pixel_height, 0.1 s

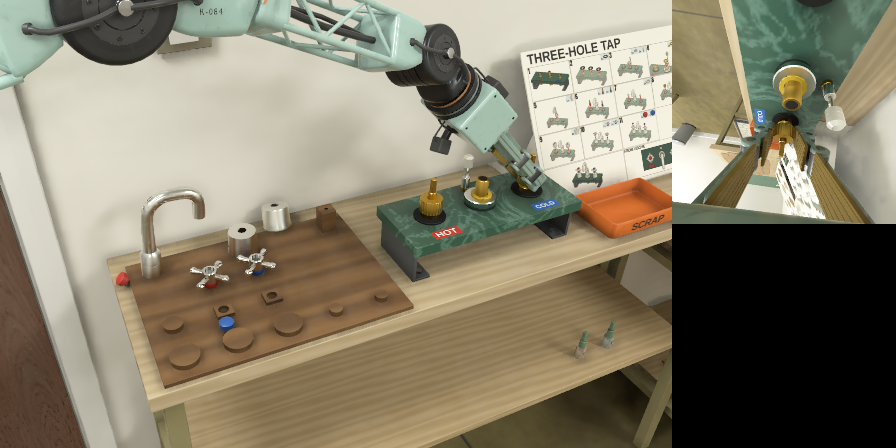R 336 605 1029, 62 73 28, -42 2 91, 38. Camera 720, 0 57 82, 100 -1 0

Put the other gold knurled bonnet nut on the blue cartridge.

R522171112501516501488
